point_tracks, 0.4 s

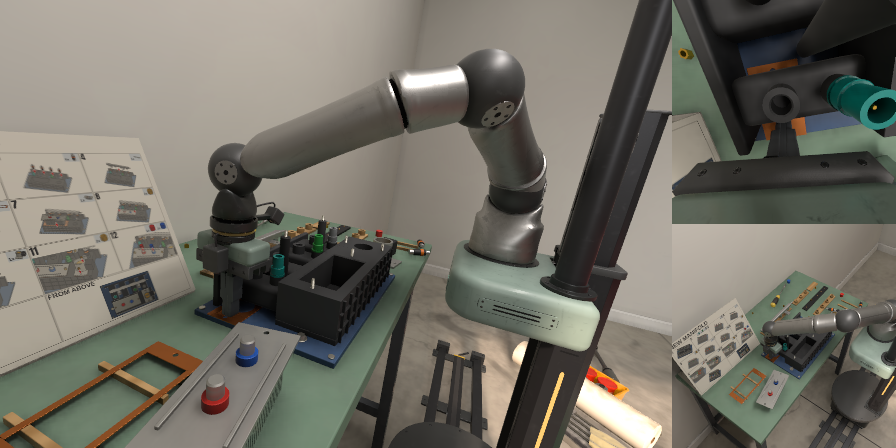R -172 136 538, -12 96 26, 87 23 -44, 0. Base. Camera 311, 12 -96 -26
0: (232.6, 236.3, 0.507)
1: (225.3, 304.1, 0.542)
2: (234.2, 308.2, 0.533)
base: (0.000, 0.000, 0.000)

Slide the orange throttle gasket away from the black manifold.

0: (226.9, 236.2, 0.495)
1: (219.7, 305.5, 0.530)
2: (228.7, 309.8, 0.521)
